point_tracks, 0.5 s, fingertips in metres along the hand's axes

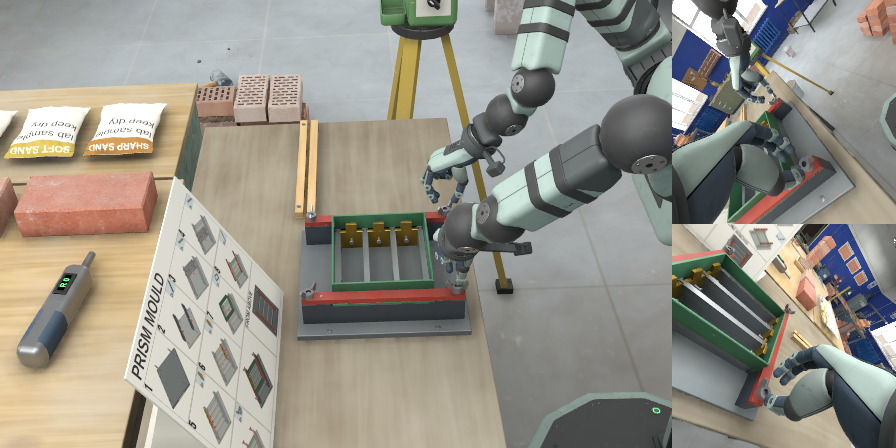R 196 -49 1575, 6 78 63, -96 -14 26, 21, tips 12 22 104, 20 56 105, 5 57 105, -8 33 54. L 195 79 1414, 4 77 63, 12 62 -77, 20, tips 14 -23 104, 20 -56 106, 5 -56 105, -8 -34 50. Base. Camera 1065, -5 -78 -63
0: (445.6, 139.6, 1.500)
1: (455.5, 197.1, 1.569)
2: (432.7, 194.2, 1.580)
3 thumb: (0.012, 0.022, 0.104)
4 index: (0.020, 0.056, 0.105)
5 middle: (0.005, 0.057, 0.105)
6 ring: (-0.008, 0.033, 0.054)
10: (459.5, 214.0, 1.338)
11: (458.7, 280.7, 1.398)
12: (453.1, 264.0, 1.430)
13 thumb: (0.014, -0.023, 0.104)
14 index: (0.020, -0.056, 0.106)
15 middle: (0.005, -0.056, 0.105)
16 ring: (-0.008, -0.034, 0.050)
base: (0.000, 0.000, 0.000)

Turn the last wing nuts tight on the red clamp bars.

0: (445.4, 138.7, 1.501)
1: (451.8, 189.8, 1.586)
2: (435.6, 199.6, 1.566)
3 thumb: (0.012, 0.022, 0.105)
4 index: (0.020, 0.057, 0.105)
5 middle: (0.006, 0.056, 0.104)
6 ring: (-0.008, 0.034, 0.055)
10: (458.9, 213.2, 1.339)
11: (468.1, 274.3, 1.408)
12: (443.2, 267.7, 1.423)
13 thumb: (0.013, -0.022, 0.104)
15 middle: (0.006, -0.057, 0.105)
16 ring: (-0.008, -0.033, 0.055)
